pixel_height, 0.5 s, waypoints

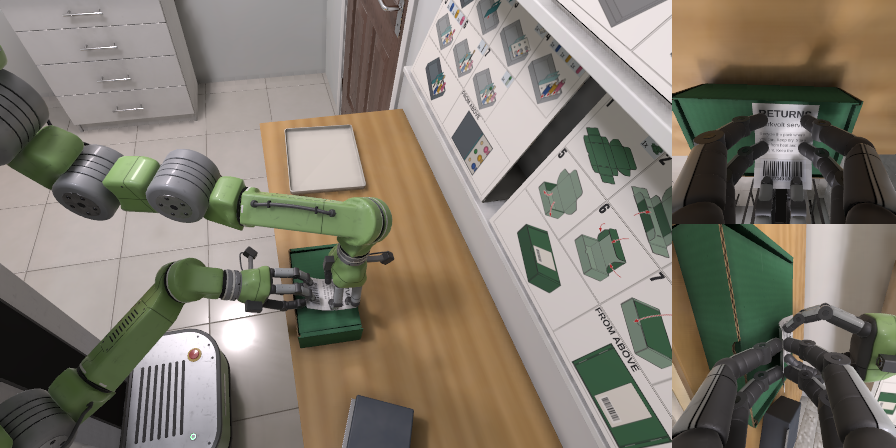R -34 765 376, 90 42 14, 41 -91 7, 0, tips 18 -8 146, 18 6 146, -18 6 147, -18 -8 146. L 35 776 386, -13 99 -2, 16 0 -99, 35, tips 18 25 146, 18 -26 146, -18 -26 147, -18 26 147. Base. Camera 862, 3 81 59, 100 -4 0

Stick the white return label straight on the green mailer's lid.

R306290096500500500529t500482500i500513500m500514500r500482500 L337290077500500501502t501501501i500499502m500499500r500501499 B500500500
